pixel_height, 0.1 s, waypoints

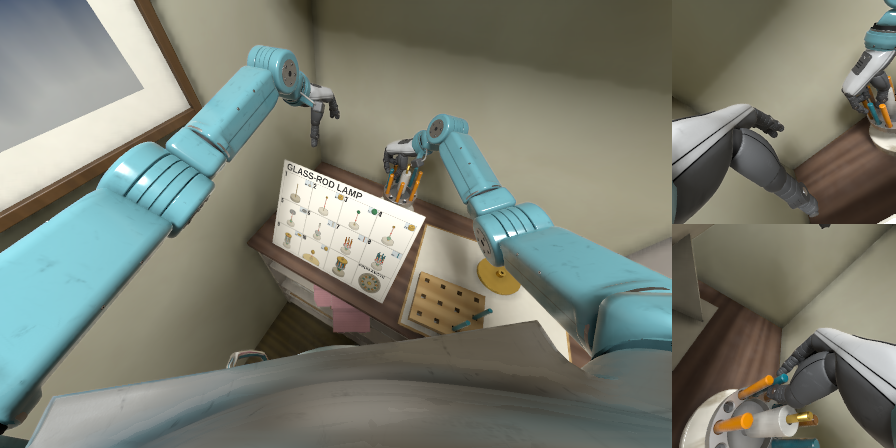R 180 500 554, -2 100 1, -63 -2 78, 7, tips 15 31 125, 15 62 126, 7 45 66. L -29 346 558, 10 99 12, -47 15 -87, 96, tips 15 12 123, 21 -106 124, 4 -106 125. Base. Camera 702, 0 82 57, 100 0 0

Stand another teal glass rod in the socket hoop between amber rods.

R390170206500500500501t500500500i500499500m499500503 L324127356
